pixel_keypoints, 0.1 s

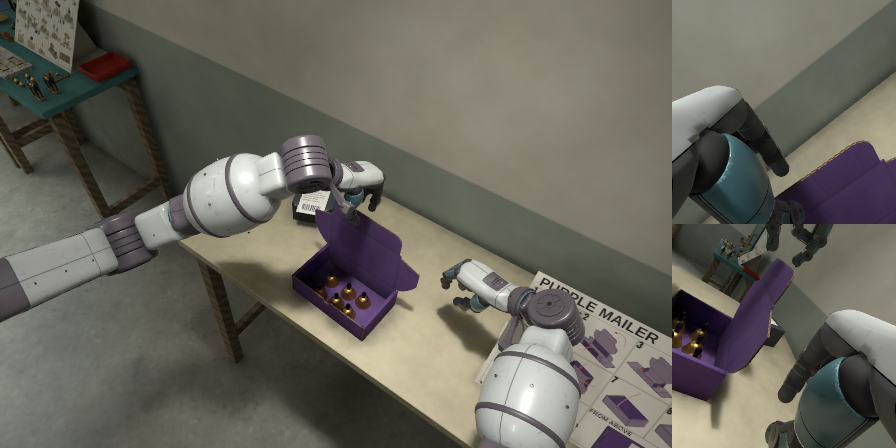R 266 155 1035, -23 33 92, -52 -84 17, 11, tips 21 36 153, 23 80 155, 9 54 93. L 61 -28 1009, 7 59 80, -72 59 -37, 16, tips 21 -32 153, 23 -84 155, 9 -54 92. Base. Camera 1809, 3 -66 -75

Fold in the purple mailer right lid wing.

R643584500620611499611590500t500500500i500500500m500500499 L527424506524483507532472505t500500500i499500500m500500499
